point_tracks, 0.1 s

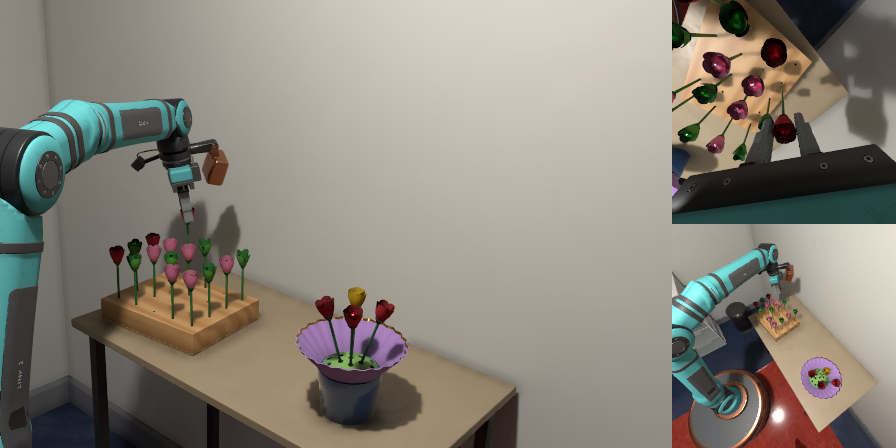R -339 -22 1626, 10 92 37, -31 -32 89, 29. Base. Camera 735, 6 -95 -32
0: (176.5, 163.2, 1.582)
1: (187.6, 216.9, 1.604)
2: (185.0, 210.2, 1.648)
base: (0.000, 0.000, 0.000)

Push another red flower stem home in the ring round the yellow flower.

0: (176.8, 129.6, 1.556)
1: (188.0, 184.5, 1.580)
2: (185.5, 178.9, 1.621)
